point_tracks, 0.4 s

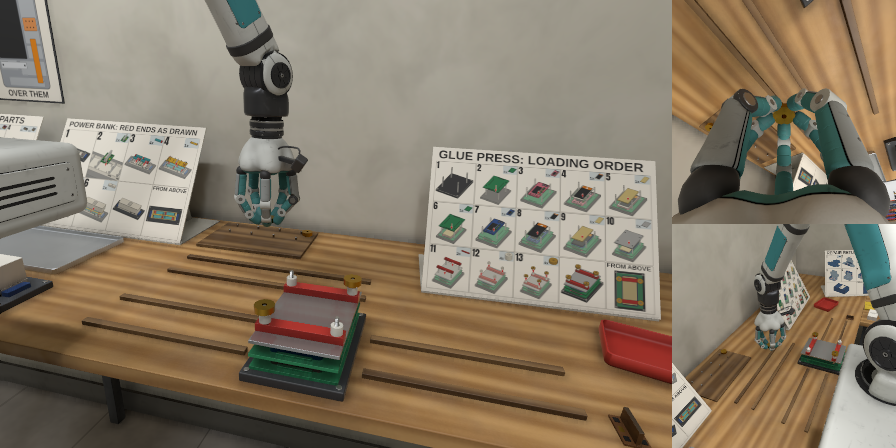R -130 -15 731, -5 94 33, -98 -12 18, 22, tips 0 -19 146, 19 -6 145, 11 15 146, -11 15 146, -19 -6 146. Base. Camera 361, 4 -95 -32
0: (266.1, 152.0, 0.692)
1: (277.0, 216.5, 0.728)
2: (256.3, 214.0, 0.735)
3: (0.000, -0.019, 0.146)
4: (0.019, -0.006, 0.145)
5: (0.011, 0.015, 0.146)
6: (-0.011, 0.015, 0.146)
7: (-0.019, -0.006, 0.146)
base: (0.000, 0.000, 0.000)

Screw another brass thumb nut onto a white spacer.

0: (281.3, 156.5, 0.601)
1: (289.2, 228.6, 0.642)
2: (272.9, 228.9, 0.637)
3: (0.000, -0.012, 0.143)
4: (0.012, -0.006, 0.142)
5: (0.005, 0.009, 0.142)
6: (-0.006, 0.009, 0.142)
7: (-0.011, -0.004, 0.142)
